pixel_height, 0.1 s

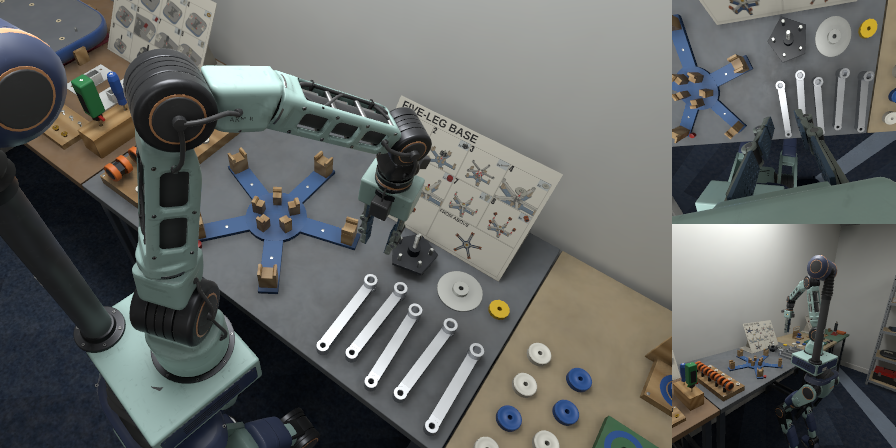R 115 827 576, -3 100 2, 88 4 -47, 39. Base. Camera 1091, 3 80 59, 100 -4 0

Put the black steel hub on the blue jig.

R386245253499502497500 B500500500
